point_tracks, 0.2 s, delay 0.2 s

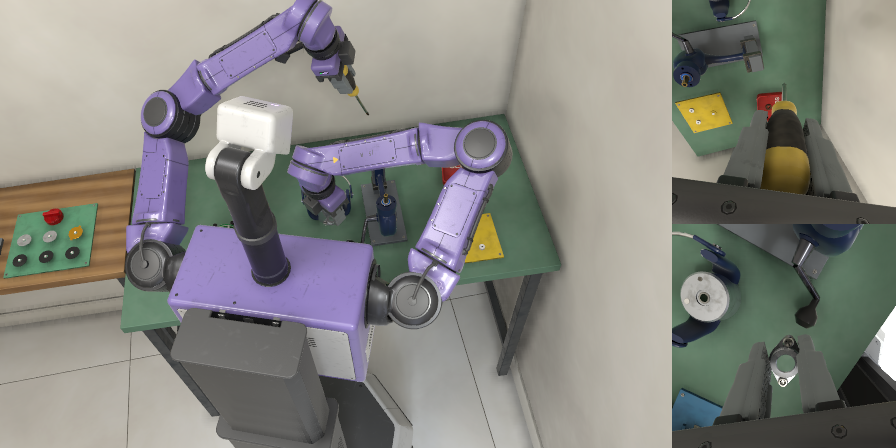R -5 -22 1404, 22 45 87, 70 55 -46, 25. L 21 -299 1290, 34 32 88, 15 -95 29, 30. Base. Camera 1281, -9 -57 -82
0: (320.2, 186.8, 1.300)
1: (325.9, 207.9, 1.414)
2: (340.0, 218.7, 1.393)
10: (324.6, 46.2, 1.184)
11: (346.8, 69.0, 1.297)
12: (343.4, 89.9, 1.282)
base: (0.000, 0.000, 0.000)

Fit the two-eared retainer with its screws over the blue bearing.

0: (356.9, 154.5, 1.260)
1: (364.9, 180.1, 1.371)
2: (373.6, 191.4, 1.351)
10: (324.6, 46.2, 1.183)
11: (345.8, 75.1, 1.292)
12: (344.4, 83.6, 1.286)
